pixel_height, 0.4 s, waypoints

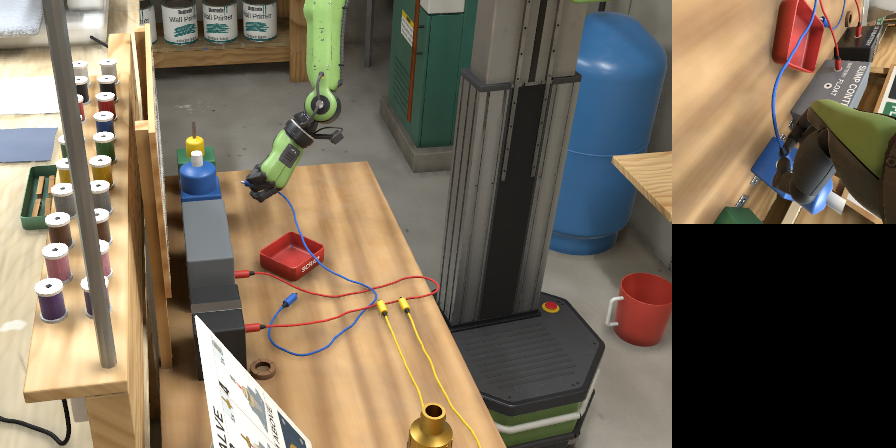R -152 870 1515, -72 60 33, -12 37 -92, 2, tips 17 35 106, 18 58 108, 7 46 63, -10 43 56. Base. Camera 949, 1 53 85, 100 -2 0

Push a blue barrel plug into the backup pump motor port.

R247188079513473493498t502511494i502490494m500500500r500499500 B500500500
